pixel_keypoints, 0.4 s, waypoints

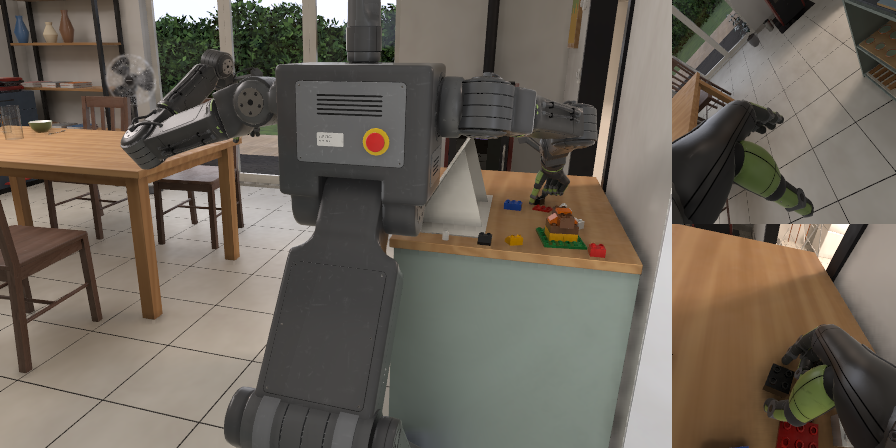R 607 -78 1639, -23 82 53, 73 -21 65, 31, tips 15 15 125, 15 79 125, 6 43 74, -10 40 66, -21 39 59. L -251 -248 1530, 0 95 31, -32 29 -90, 96, tips 15 12 123, 21 -106 124, 4 -106 125, -13 -107 122, -28 -104 102. Base. Camera 1265, 0 -95 -31

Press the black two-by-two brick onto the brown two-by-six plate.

R717408501697461504702458496t500515500i500485500m500500500r500500499l500500500 L408301500400371500419362500 B500500500
